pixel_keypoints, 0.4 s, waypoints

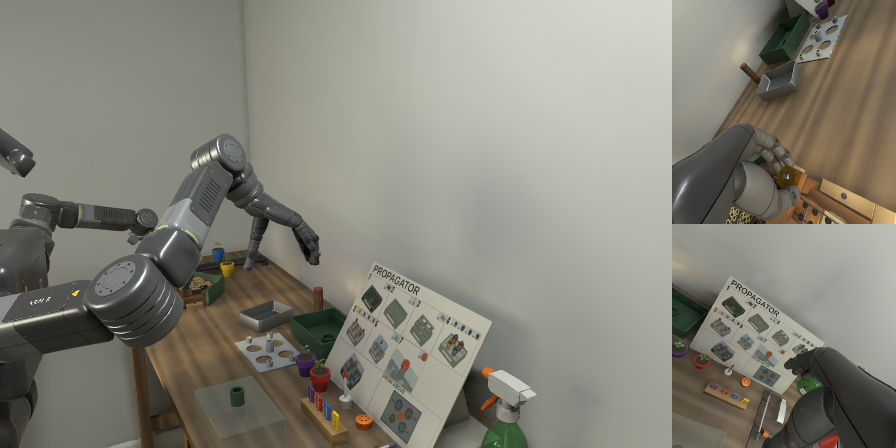R -103 67 1072, 1 97 25, 93 -10 35, 96, tips 15 -12 123, 21 106 124, 4 106 125, -13 107 122, -28 104 102. L -495 192 1809, 0 97 25, -98 -4 17, 19, tips 16 -29 124, 24 -64 126, 6 -62 125, -10 -42 56, -22 -42 51. Base. Camera 713, -1 -97 -25

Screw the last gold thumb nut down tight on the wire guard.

R441458501t500500500 L339534500336587504348591496t500501500i500499500m500499500r501500500l501501501 B500500500
